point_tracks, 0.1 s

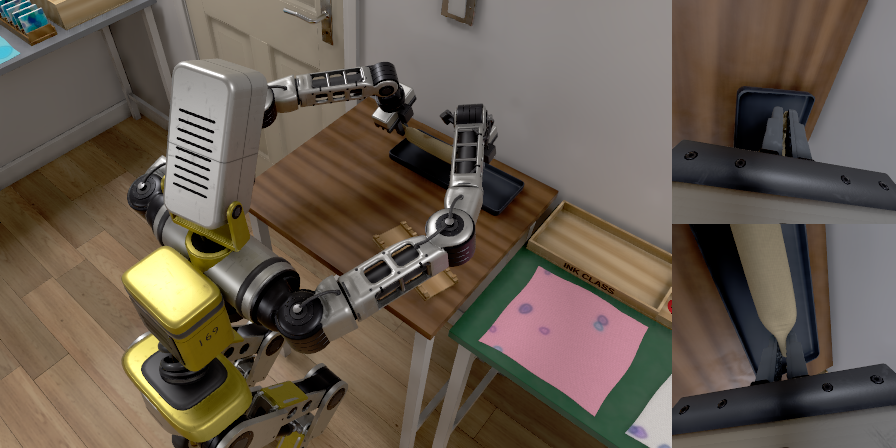R 337 -136 1340, 29 38 88, 59 -79 14, 7. L 169 -244 1443, 30 38 88, 60 -79 14, 5. Base. Camera 1004, -3 -66 -75
0: (473.0, 140.1, 1.234)
1: (473.7, 170.1, 1.338)
2: (480.1, 161.1, 1.342)
10: (391.2, 101.0, 1.338)
11: (404.1, 123.9, 1.445)
12: (398.3, 131.5, 1.441)
base: (0.000, 0.000, 0.000)

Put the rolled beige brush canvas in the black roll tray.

0: (483.2, 148.3, 1.242)
1: (483.7, 176.7, 1.346)
2: (489.9, 167.8, 1.349)
10: (401.1, 108.9, 1.345)
11: (413.7, 130.1, 1.452)
12: (408.0, 137.8, 1.449)
